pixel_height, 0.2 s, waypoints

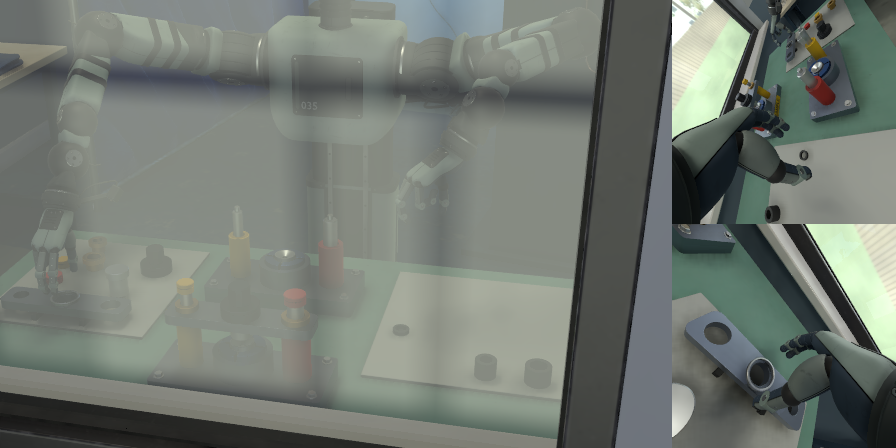R -478 773 1480, 1 100 1, -24 1 -97, 69, tips 13 -2 105, 20 80 105, 5 81 105, -8 34 55. L 143 666 1500, 0 100 0, 92 0 38, 56, tips 12 -5 105, 20 -73 105, 5 -73 105, -9 -34 55. Base. Camera 844, 0 42 91, 100 1 0

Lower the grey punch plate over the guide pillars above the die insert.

R061278066500500500500t500500500i500500500m500500500r500500500 L424215173500500500501t500501500i500500500m500500500r500500500 B500500500
